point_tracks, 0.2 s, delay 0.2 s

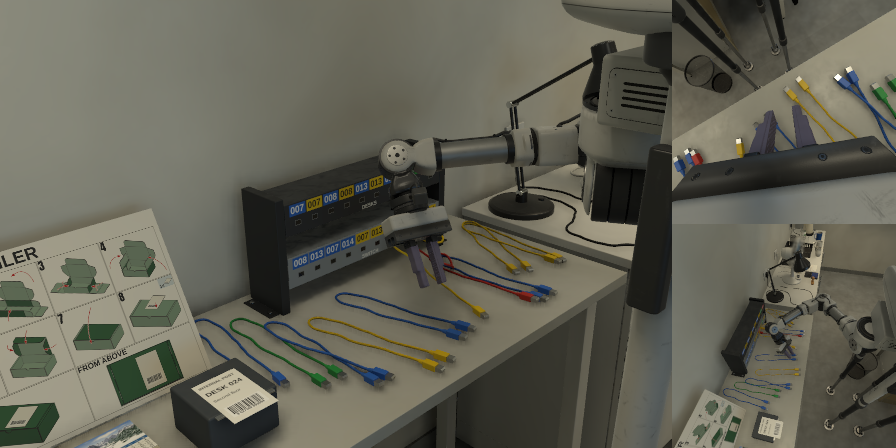R 168 96 1261, 26 95 -18, -92 19 -36, 24. Camera 1457, -3 -93 -38
0: (411.4, 213.1, 1.283)
1: (441.5, 275.1, 1.269)
2: (419.8, 280.4, 1.253)

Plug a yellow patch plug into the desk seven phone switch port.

0: (400.9, 246.0, 1.238)
1: (441.0, 302.6, 1.249)
2: (427.0, 312.8, 1.218)
